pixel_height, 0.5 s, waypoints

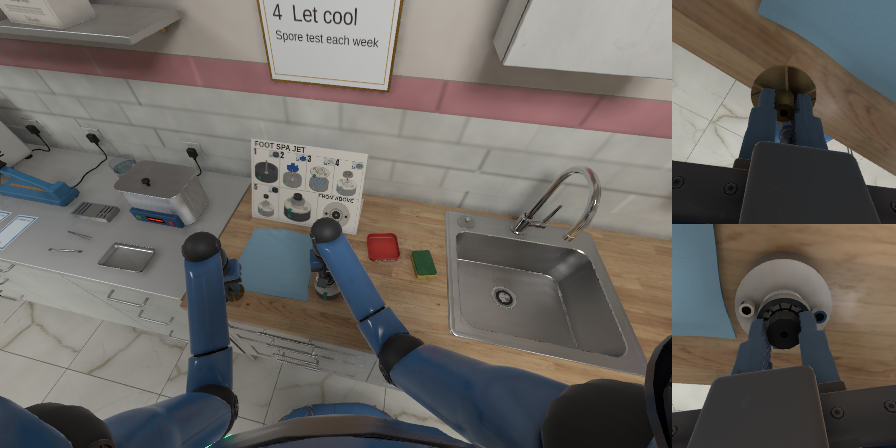R -24 757 398, 0 100 0, 100 0 8, 27. L -300 733 345, -1 100 4, 98 0 22, 17. Base. Camera 840, 0 78 62, 100 0 0

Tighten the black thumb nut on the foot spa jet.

R327276074500619500473 L231287107500500500483 B500500500
